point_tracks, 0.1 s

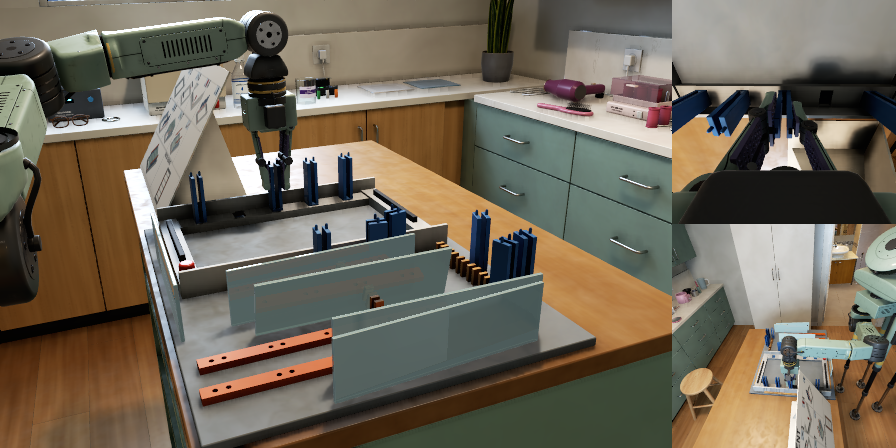R -109 -81 1076, 4 92 39, -93 17 -32, 18. Base. Camera 405, -3 -93 -37
0: (267.9, 109.5, 1.029)
1: (283.8, 175.5, 1.082)
2: (263.1, 178.7, 1.069)
base: (0.000, 0.000, 0.000)

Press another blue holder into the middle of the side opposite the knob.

0: (269.3, 119.8, 1.038)
1: (279.9, 185.8, 1.086)
2: (269.1, 187.5, 1.080)
